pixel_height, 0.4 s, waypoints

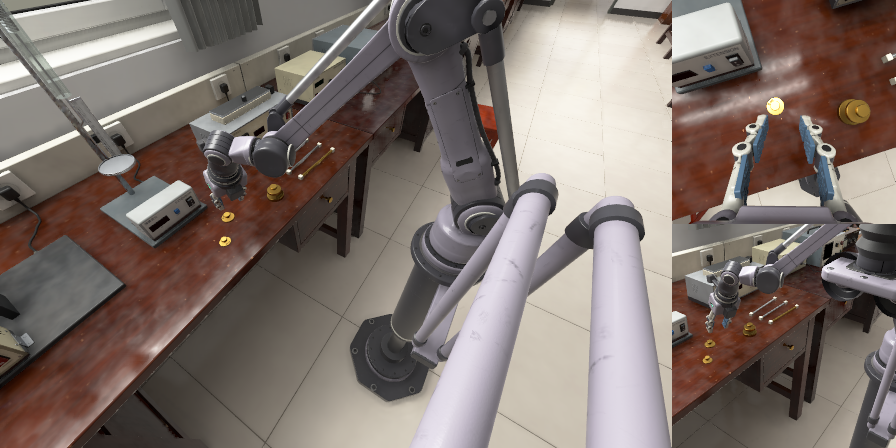R -277 486 492, -30 89 35, 77 1 64, 42. Camera 582, 0 77 64, 100 0 0

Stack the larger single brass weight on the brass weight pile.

R223205058490499493499
